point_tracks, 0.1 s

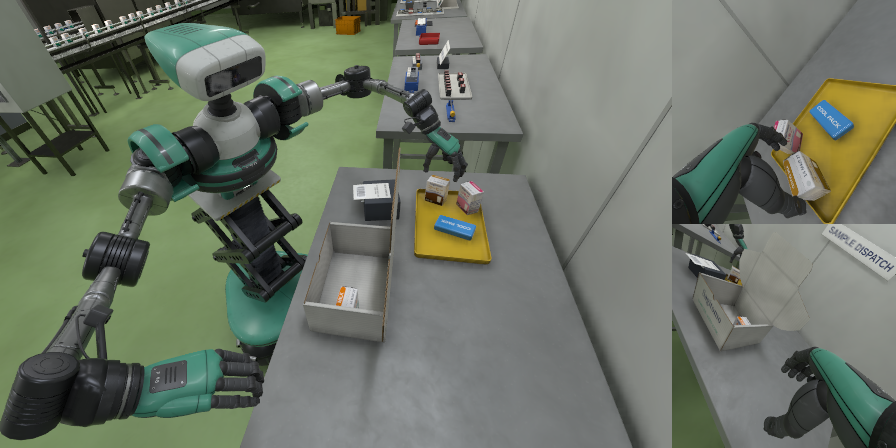R -165 250 480, 27 65 71, 91 -42 3, 68, tips 15 5 125, 21 88 125, 4 88 125, -12 89 122, -27 89 109. L 327 -160 970, 8 73 68, -83 -33 45, 80, tips 15 1 125, 24 -94 126, 6 -94 126, -10 -40 66, -22 -39 60. Base. Camera 684, -8 -73 -68
0: (178.1, 359.8, 0.394)
1: (201.0, 398.6, 0.478)
2: (253.6, 373.6, 0.481)
3: (0.015, 0.005, 0.125)
4: (0.021, 0.088, 0.125)
5: (0.004, 0.088, 0.125)
6: (-0.012, 0.089, 0.122)
7: (-0.027, 0.089, 0.109)
10: (446.7, 135.8, 0.889)
11: (425.0, 167.4, 0.993)
12: (456.7, 175.6, 0.948)
13: (0.015, 0.001, 0.125)
14: (0.024, -0.094, 0.126)
15: (0.006, -0.094, 0.126)
16: (-0.010, -0.040, 0.066)
17: (-0.022, -0.039, 0.060)
base: (0.000, 0.000, 0.000)

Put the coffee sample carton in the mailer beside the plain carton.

0: (178.2, 359.9, 0.394)
1: (201.1, 398.7, 0.478)
2: (253.6, 373.7, 0.481)
7: (-0.027, 0.090, 0.109)
10: (444.5, 144.6, 0.907)
11: (423.8, 174.7, 1.010)
12: (453.8, 183.0, 0.966)
13: (0.015, 0.000, 0.125)
14: (0.024, -0.092, 0.126)
15: (0.006, -0.091, 0.126)
17: (-0.021, -0.039, 0.059)
